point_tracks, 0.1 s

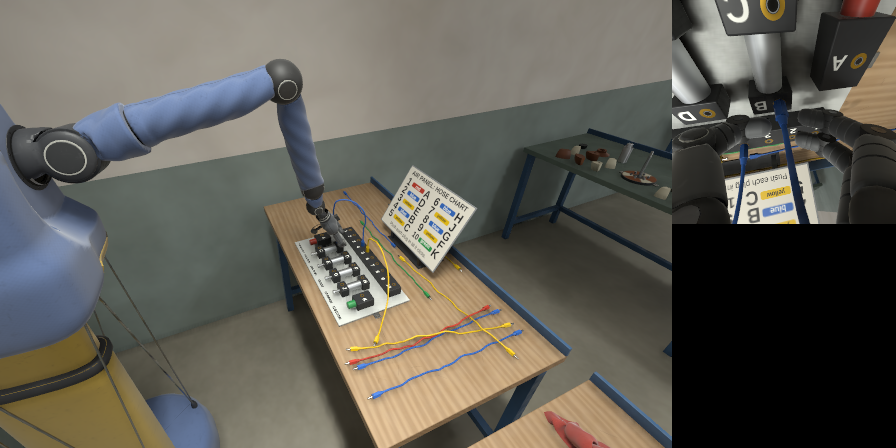R 23 64 1545, 40 52 76, -32 -69 65, 29, tips 0 -27 158, 15 25 160, -15 25 160. Base. Camera 1847, -2 -82 -57
0: (329.3, 223.4, 1.454)
1: (341.8, 240.8, 1.529)
2: (338.2, 233.2, 1.561)
3: (0.000, -0.027, 0.158)
4: (0.015, 0.025, 0.160)
5: (-0.015, 0.025, 0.160)
base: (0.000, 0.000, 0.000)

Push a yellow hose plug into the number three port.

0: (328.1, 222.3, 1.451)
1: (340.7, 239.7, 1.526)
2: (337.1, 232.1, 1.558)
